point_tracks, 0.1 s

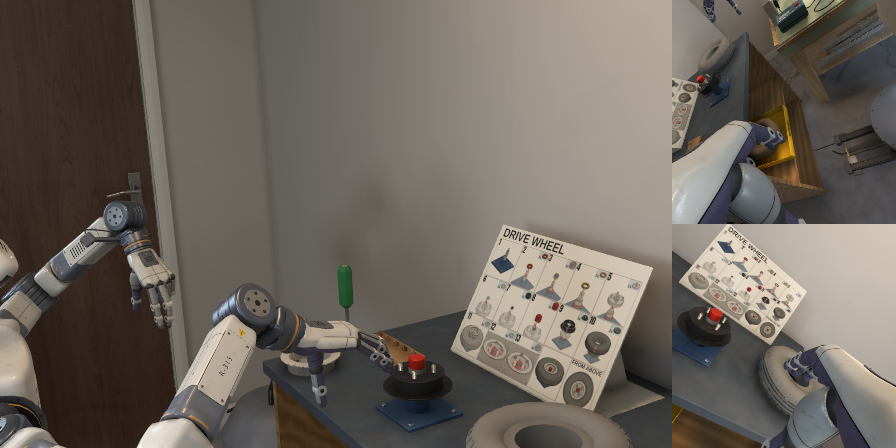R 24 243 1289, 38 86 35, 84 -48 27, 96, tips 15 -9 124, 21 103 125, 4 103 126, -12 103 122, -28 102 103. L -402 195 1795, 0 96 30, -67 -22 71, 96, tips 15 12 123, 24 -106 124, 6 -106 126, -10 -40 66, -22 -39 60. Base. Camera 1562, -6 -97 -24
0: (321.2, 316.3, 1.247)
1: (319.2, 399.4, 1.274)
2: (381.5, 360.1, 1.305)
3: (0.015, -0.009, 0.124)
4: (0.021, 0.103, 0.125)
5: (0.004, 0.103, 0.126)
6: (-0.012, 0.103, 0.122)
7: (-0.028, 0.102, 0.103)
10: (145.0, 261.0, 1.760)
11: (135.5, 305.6, 1.837)
12: (163.1, 321.4, 1.754)
13: (0.015, 0.012, 0.123)
14: (0.024, -0.106, 0.124)
15: (0.006, -0.106, 0.126)
16: (-0.010, -0.040, 0.066)
17: (-0.022, -0.039, 0.060)
base: (0.000, 0.000, 0.000)

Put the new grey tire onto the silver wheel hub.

0: (324.1, 317.3, 1.249)
1: (321.7, 400.3, 1.276)
2: (383.9, 361.4, 1.307)
5: (0.004, 0.104, 0.125)
7: (-0.028, 0.103, 0.102)
10: (147.2, 261.6, 1.762)
11: (137.4, 306.1, 1.838)
12: (164.9, 322.0, 1.756)
13: (0.015, 0.013, 0.123)
15: (0.006, -0.106, 0.125)
17: (-0.021, -0.039, 0.060)
base: (0.040, 0.001, -0.034)
